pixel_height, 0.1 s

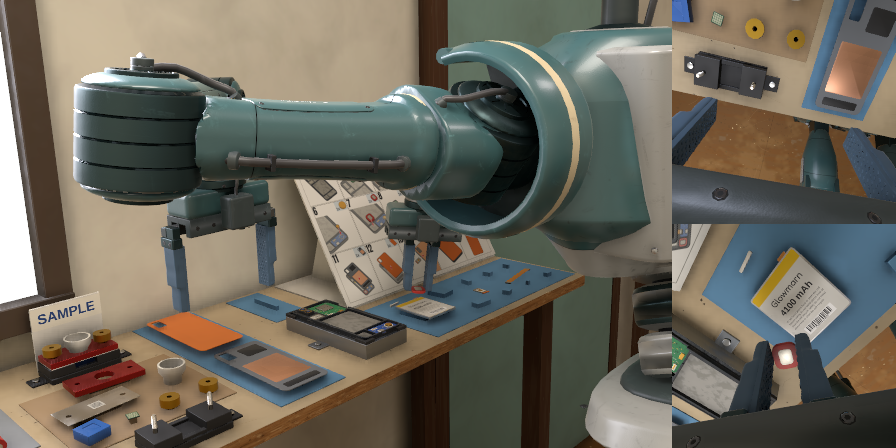R 113 353 1070, -10 99 2, 99 10 7, 21. L -139 262 802, 0 100 0, 72 0 69, 110. Base. Camera 415, -1 23 97, 100 4 0

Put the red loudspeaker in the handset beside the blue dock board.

R397290062503471503498 L225286154500500500500 B500500500
